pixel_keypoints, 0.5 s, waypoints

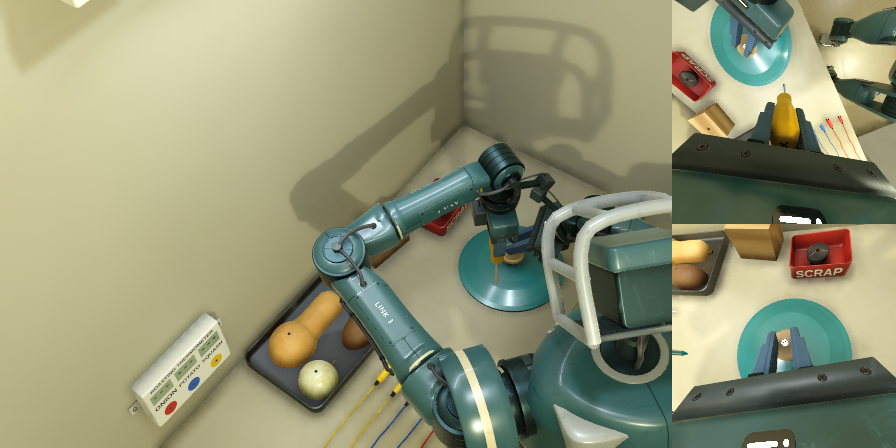R 359 41 1791, -58 27 77, 37 -75 54, 18. L 293 34 1603, 11 61 78, 8 78 -62, 27. Base. Camera 1552, -11 -61 -78

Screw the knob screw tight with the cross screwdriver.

R728503492676551486687504500 L666446510665516514662503504 B500500500
